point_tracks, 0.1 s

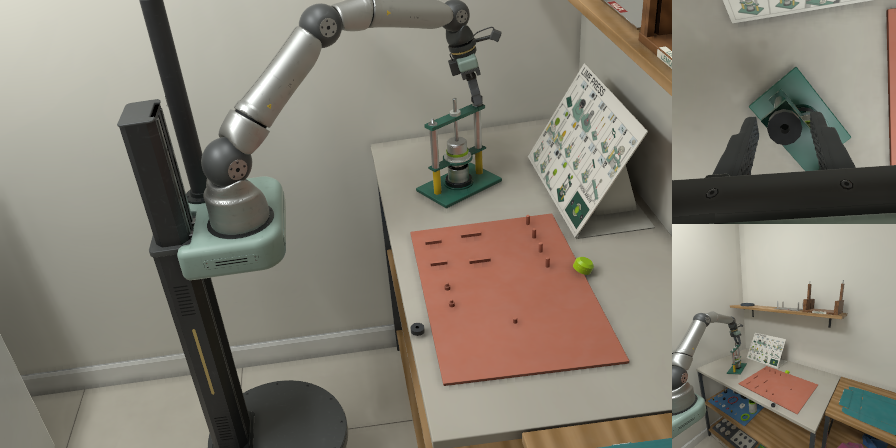R 368 -335 1991, 33 83 46, -3 49 -87, 46. Base. Camera 1086, -13 -83 -54
0: (463.6, 52.9, 1.936)
1: (473.7, 91.1, 2.019)
2: (477.0, 99.7, 1.962)
base: (0.000, 0.000, 0.000)

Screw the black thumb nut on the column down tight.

0: (465.6, 53.1, 1.933)
1: (469.5, 92.7, 2.019)
2: (481.7, 98.7, 1.963)
